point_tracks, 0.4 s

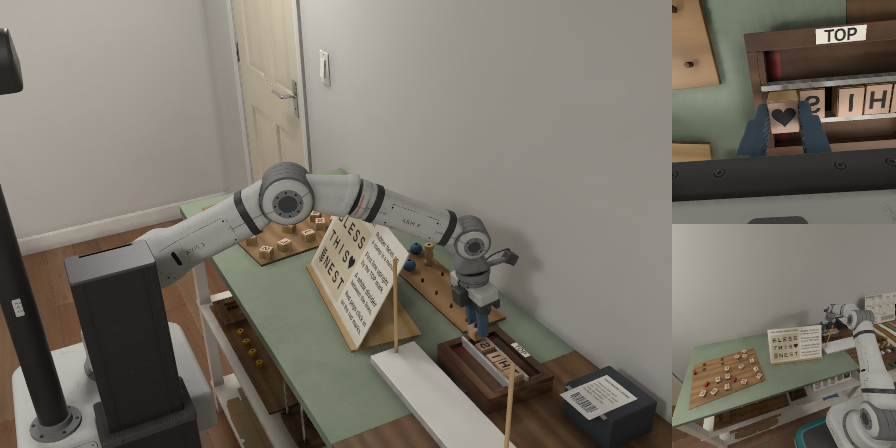R 301 217 1490, 17 85 49, 40 40 -83, 27. Base. Camera 978, -5 -89 -46
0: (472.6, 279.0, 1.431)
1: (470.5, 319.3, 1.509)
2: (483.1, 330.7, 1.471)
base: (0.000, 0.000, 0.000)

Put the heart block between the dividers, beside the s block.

0: (472.4, 281.4, 1.434)
1: (473.6, 324.7, 1.502)
2: (478.9, 329.6, 1.485)
base: (0.000, 0.000, -0.001)
